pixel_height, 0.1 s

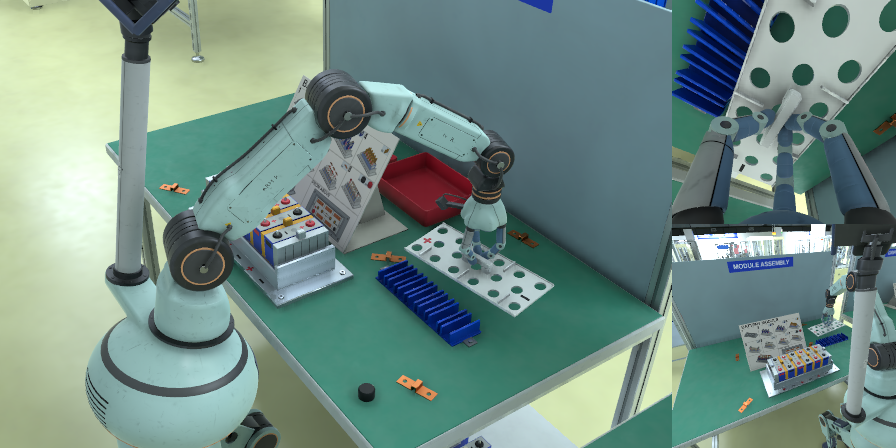R 310 1049 1436, 1 100 2, 77 -2 64, 8, tips 0 -19 147, 7 5 144, -6 5 144. Base. Camera 1153, 0 56 83, 100 0 0

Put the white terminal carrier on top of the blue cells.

R456245129500500501492t500518491i495489495m506487493 B500500500
